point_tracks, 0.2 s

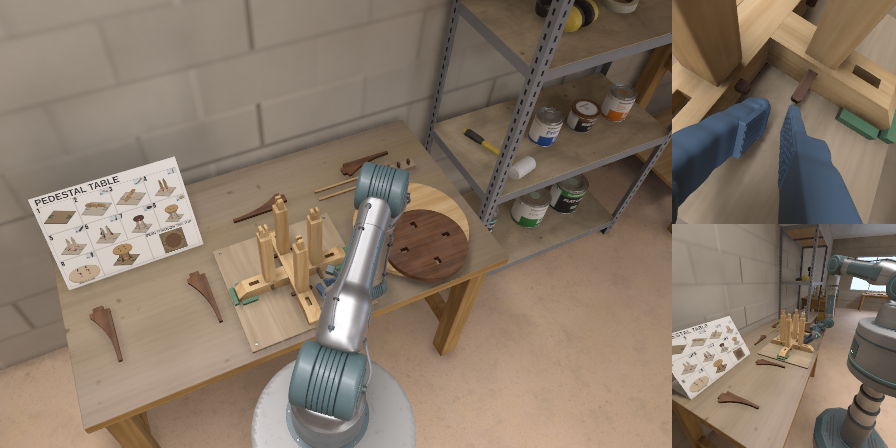R -28 182 1723, -46 6 88, 74 -52 42, 15. Base. Camera 2247, 2 -62 -79
0: (344.7, 284.6, 1.617)
1: (321.3, 286.5, 1.716)
2: (330.1, 280.0, 1.730)
base: (0.000, 0.000, 0.000)

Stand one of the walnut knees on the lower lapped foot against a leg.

0: (343.1, 280.2, 1.623)
1: (319.8, 283.6, 1.721)
2: (328.4, 276.9, 1.736)
